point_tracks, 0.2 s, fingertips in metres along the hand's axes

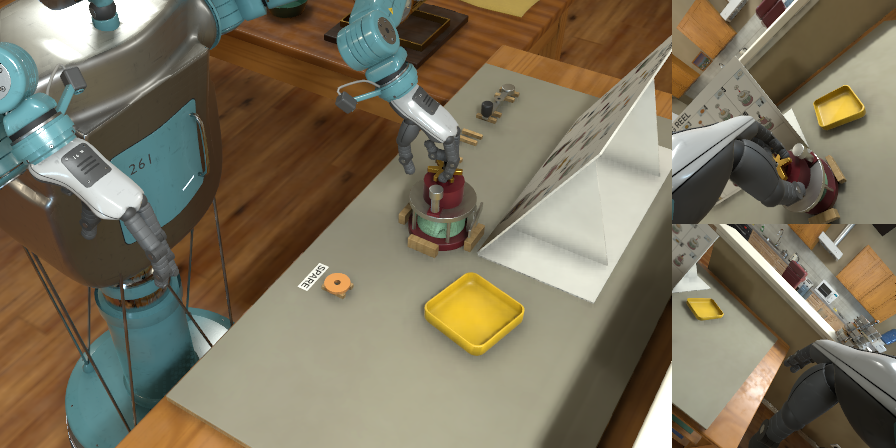R -229 28 902, 3 73 68, 83 36 -42, 96, tips 15 -12 123, 21 106 124, 4 106 125. L 141 -80 1256, 3 73 68, -92 -25 30, 24, tips 15 -18 124, 17 -70 124, 6 -44 75. Base. Camera 944, -3 -73 -68
0: (101.1, 163.1, 0.820)
1: (88.3, 229.5, 0.926)
2: (165.3, 269.1, 0.877)
3 thumb: (0.015, -0.012, 0.123)
4 index: (0.021, 0.106, 0.124)
5 middle: (0.004, 0.106, 0.125)
10: (431.8, 104.8, 1.174)
11: (414.0, 166.9, 1.263)
12: (441.6, 173.4, 1.250)
13 thumb: (0.015, -0.018, 0.124)
14 index: (0.017, -0.070, 0.124)
15 middle: (0.006, -0.044, 0.075)
base: (0.000, 0.000, 0.000)

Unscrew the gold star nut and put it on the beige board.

0: (101.9, 162.8, 0.820)
1: (88.9, 229.2, 0.927)
2: (165.9, 268.8, 0.878)
10: (442.4, 101.1, 1.182)
11: (423.1, 162.9, 1.271)
12: (452.4, 169.7, 1.257)
13 thumb: (0.015, -0.019, 0.124)
14 index: (0.015, -0.077, 0.125)
15 middle: (0.006, -0.043, 0.074)
